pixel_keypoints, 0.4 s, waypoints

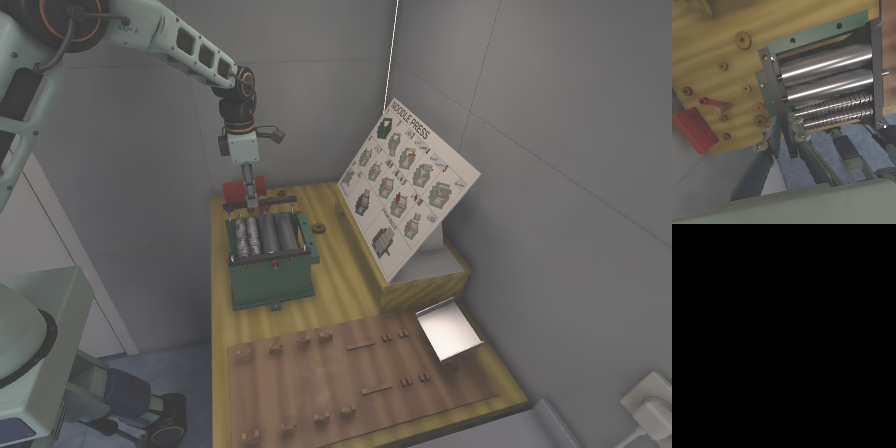R -211 -67 893, -2 77 64, 26 62 -74, 13. Base. Camera 700, 4 -79 -62

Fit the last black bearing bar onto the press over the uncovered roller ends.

R408397494416458489416464500 B500500500
